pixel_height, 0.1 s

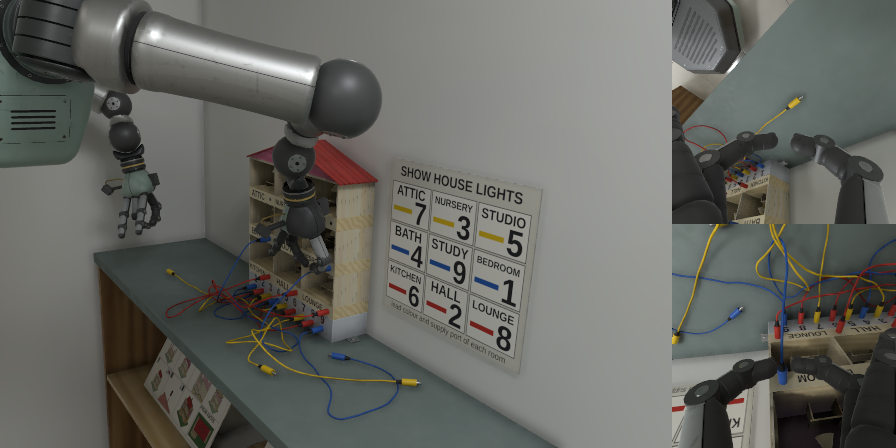R -36 380 1121, 14 96 23, -61 -10 78, 12, tips 0 -16 129, 23 99 132, 0 14 131, -23 101 131. L -454 411 1492, 26 96 -5, 17 1 99, 12, tips 0 16 129, 23 -102 129, 0 -14 131, -23 -103 129. Base. Camera 542, 1 25 97, 100 -4 0

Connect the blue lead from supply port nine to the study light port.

R307265169500491500501t500500500i500503497m500500500r500501499 L150226130500500500501t500500500i500500500m500500500r500501500 B500500500
